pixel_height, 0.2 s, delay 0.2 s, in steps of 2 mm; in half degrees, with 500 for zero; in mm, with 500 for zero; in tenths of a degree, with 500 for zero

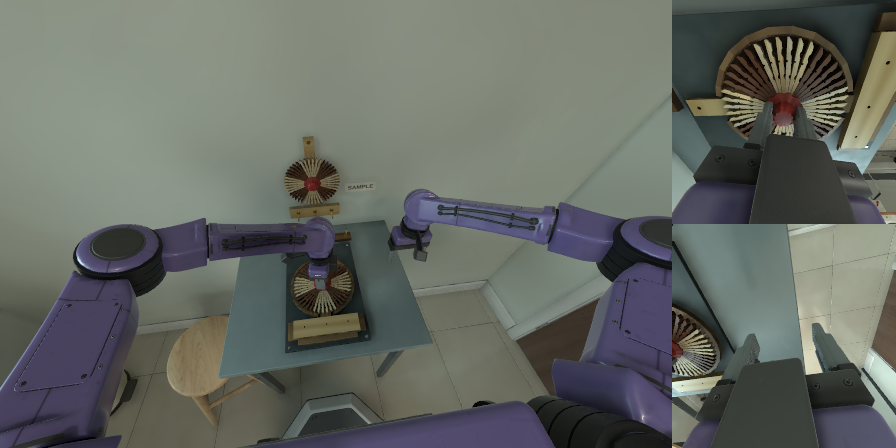R 203 568 391, 0 100 0, 99 0 14, 77. L -42 615 340, 0 100 0, -9 0 -100, 32. Base. Camera 1461, 0 73 68, 100 0 0

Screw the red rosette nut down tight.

R402256446 L321279422500627500490 B500500500
